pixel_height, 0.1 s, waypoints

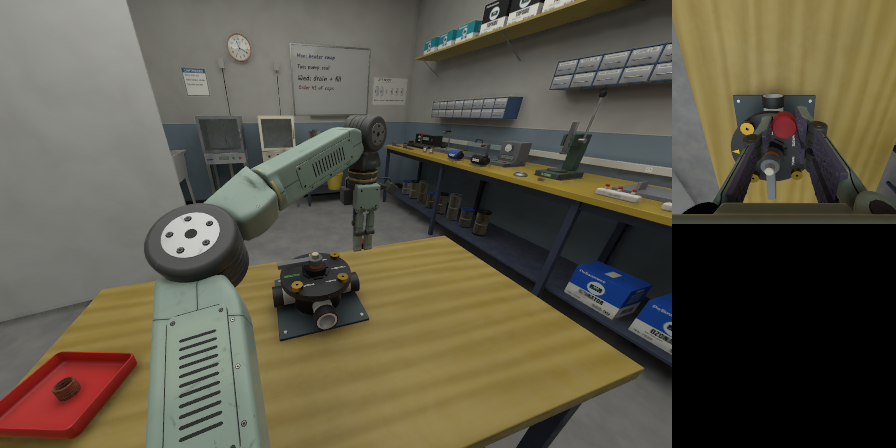R 58 282 510, 0 100 0, 28 0 -96, 28. Base. Camera 469, 0 43 90, 100 0 0

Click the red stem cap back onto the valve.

R335237191500500501490 B500499500
